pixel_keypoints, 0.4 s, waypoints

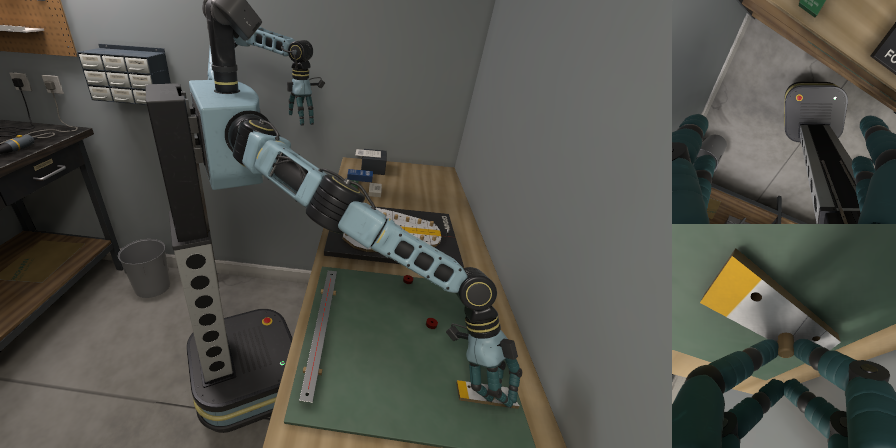R 318 330 694, 28 95 11, 79 -29 54, 9, tips 19 -11 131, 19 14 131, -19 6 131, -19 -7 131. L -131 -402 1339, -5 84 54, 40 51 -76, 112, tips 19 66 131, 19 -66 131, -19 -66 131, -19 66 131. Base. Camera 678, 5 -84 -54

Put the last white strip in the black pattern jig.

R654638461666730467672722461t500503499i500494498m500496498r500503499 L464288500 B500500500
